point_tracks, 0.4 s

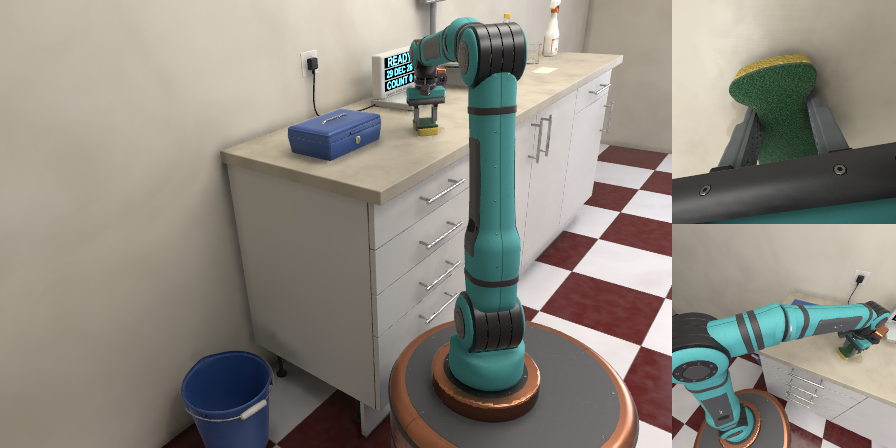R 283 -310 1711, 7 90 44, -100 9 -3, 41. Camera 1421, -6 -90 -44
0: (424.5, 87.1, 1.658)
1: (433.9, 124.3, 1.712)
2: (414.8, 126.0, 1.710)

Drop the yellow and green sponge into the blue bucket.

0: (418.7, 88.2, 1.659)
1: (427.7, 125.6, 1.712)
2: (409.1, 127.0, 1.711)
